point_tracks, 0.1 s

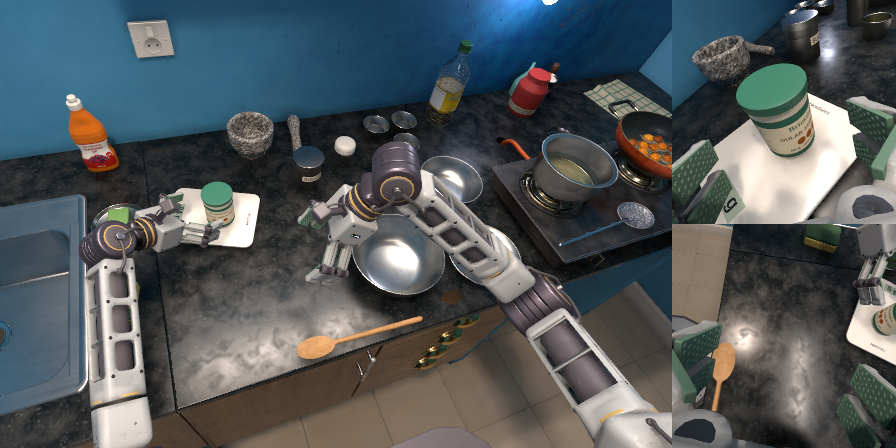R -43 51 742, -58 55 61, -16 -80 57, 112. L -316 -21 930, 43 -26 86, 82 51 -26, 112. Camera 857, 12 -59 -80
0: (350.8, 214.3, 0.669)
1: (316.6, 282.4, 0.704)
2: (307.5, 222.0, 0.780)
10: (156.4, 227.9, 0.827)
11: (219.9, 228.5, 0.913)
12: (178.1, 199.9, 0.947)

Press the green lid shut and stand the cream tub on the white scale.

0: (350.7, 214.1, 0.669)
1: (316.5, 282.3, 0.704)
2: (307.5, 221.9, 0.779)
10: (140.3, 224.9, 0.782)
11: (207.8, 229.4, 0.871)
12: (165.0, 199.3, 0.906)
